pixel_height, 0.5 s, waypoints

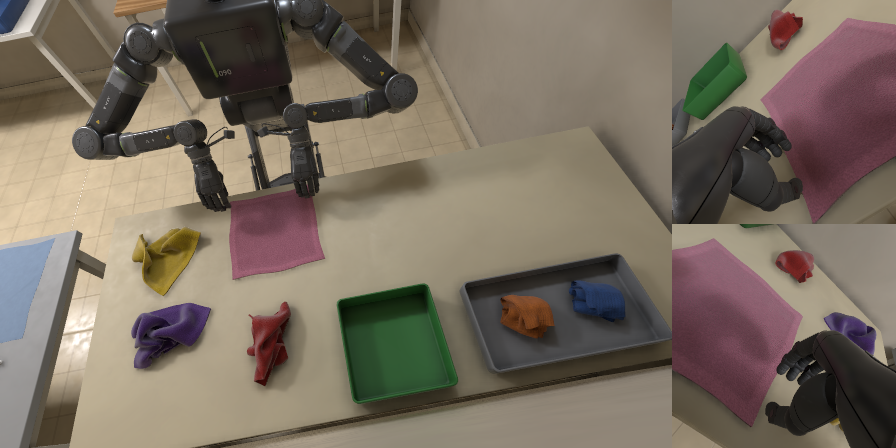R -435 842 587, 2 100 -5, 27 -5 -96, 35, tips 15 22 124, 21 72 125, 4 72 125, -13 73 121, -28 74 109. L -189 849 620, 0 100 -6, -8 6 99, 35, tips 15 -22 124, 21 -72 125, 4 -72 125, -13 -73 121, -27 -75 109. Base. Camera 910, -9 87 49, 99 10 0

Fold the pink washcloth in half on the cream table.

R234201029500506500499t500500500i500500500m500500500r500500500l500500500 L303187028500496500501t500500500i500500500m500500500r500501500l500500500 B500500500
